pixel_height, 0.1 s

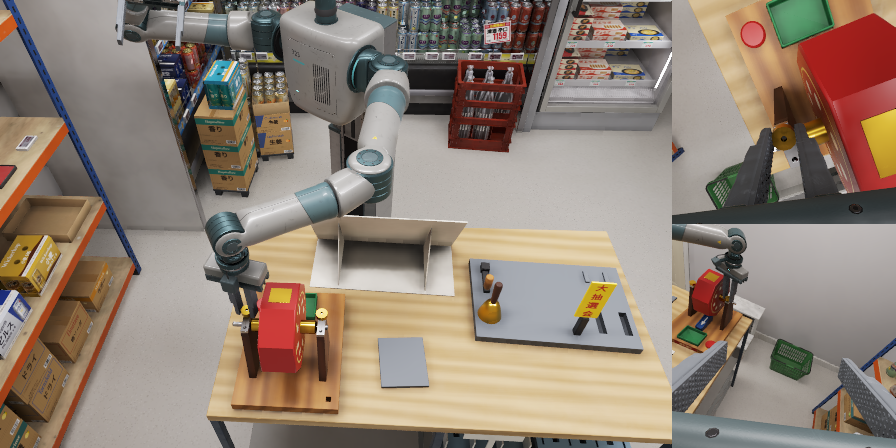R -492 605 1242, 0 51 -86, -97 -20 -12, 128. L -237 996 689, 0 100 0, 96 0 -28, 25. Base. Camera 1216, -2 72 69, 100 3 0

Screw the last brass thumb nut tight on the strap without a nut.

R149041611500500500500 L246308220501564499515 B500500500
